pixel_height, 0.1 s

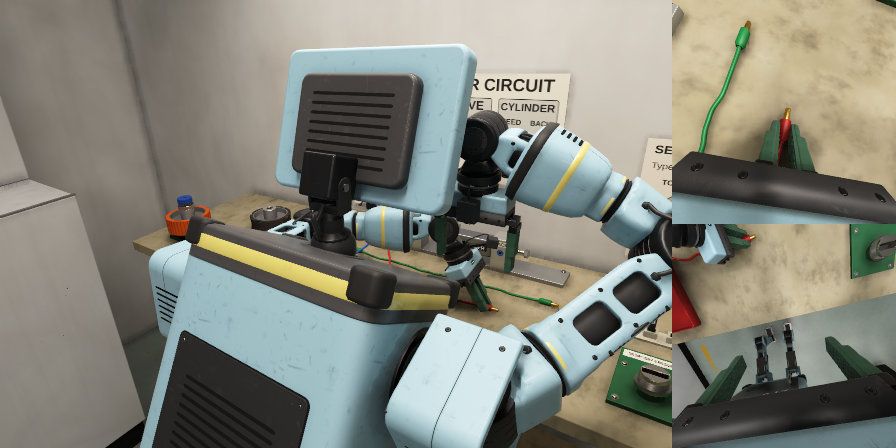R 212 381 704, 0 100 0, 79 0 -62, 110. L 308 631 922, 42 86 -28, -56 0 -83, 13. Base. Camera 647, -3 40 92, 100 7 0

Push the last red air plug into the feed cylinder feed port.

R473254265 L483300023500499501487 B500500500
